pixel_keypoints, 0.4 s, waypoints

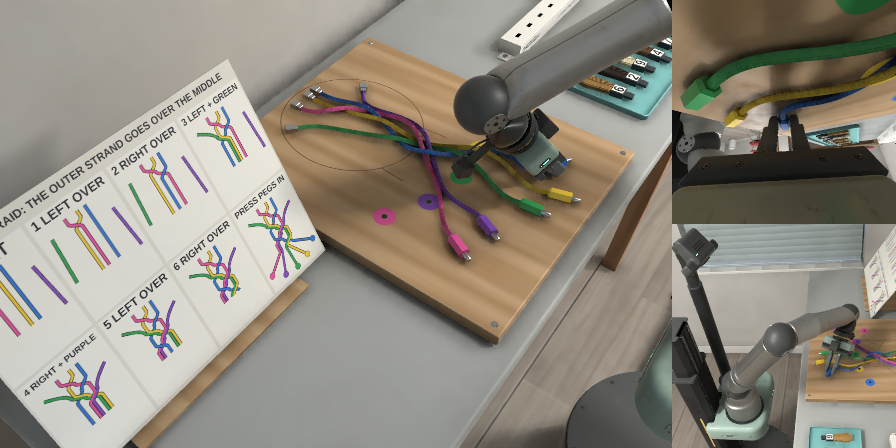R 331 -94 1063, 62 27 73, -41 -69 60, 17. Camera 751, 0 -66 -75

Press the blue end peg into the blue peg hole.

R687313482717376493711363483
